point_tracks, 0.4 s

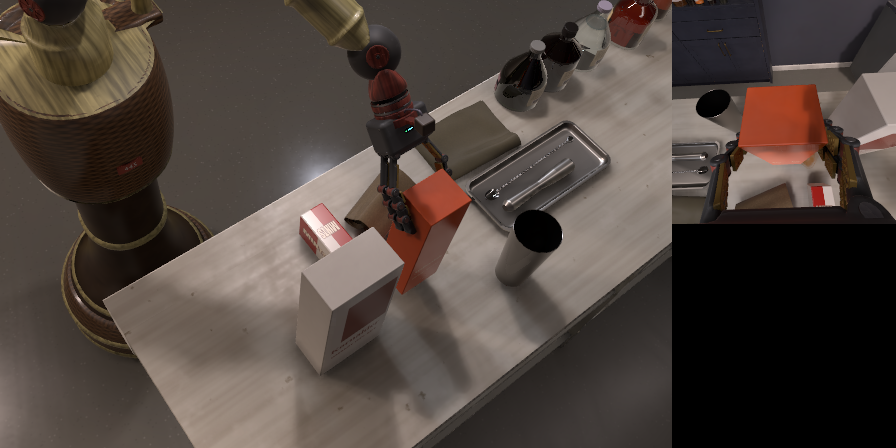R 153 -26 1180, 34 85 40, -80 49 -35, 88. Camera 1255, 8 -50 -86
0: (404.4, 143.8, 1.132)
1: (449.7, 192.6, 1.198)
2: (401.4, 223.1, 1.161)

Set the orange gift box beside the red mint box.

0: (370.3, 96.3, 1.081)
1: (418.2, 151.3, 1.144)
2: (371.4, 179.2, 1.110)
